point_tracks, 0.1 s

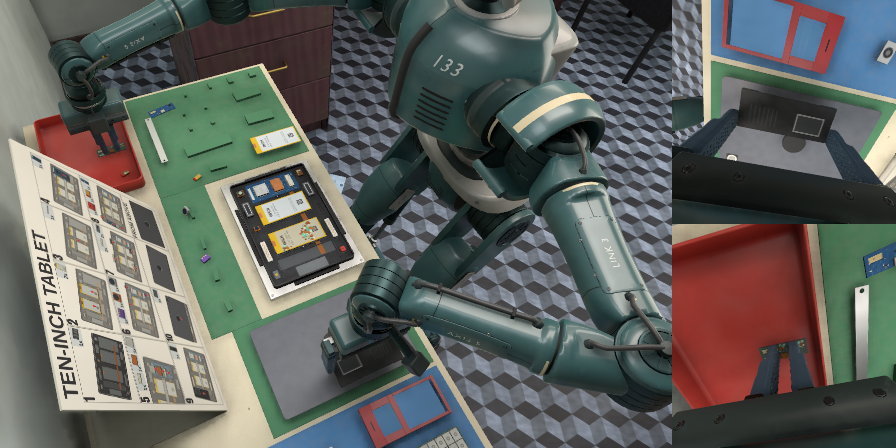R -468 -164 1072, -5 55 83, 90 -34 28, 14. L 43 195 807, -6 55 83, -90 33 -28, 109. Base. Camera 1693, 5 -55 -83
0: (88.7, 100.6, 0.972)
1: (100.4, 146.4, 1.067)
2: (117.1, 141.6, 1.076)
10: (371.5, 317.6, 0.707)
11: (325.3, 365.2, 0.789)
12: (398.6, 332.0, 0.825)
base: (0.000, 0.000, 0.000)

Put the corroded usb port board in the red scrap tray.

0: (86.4, 95.3, 0.961)
1: (98.4, 142.1, 1.056)
2: (115.2, 137.3, 1.066)
10: (371.6, 317.5, 0.707)
11: (328.0, 363.9, 0.790)
12: (396.2, 333.1, 0.824)
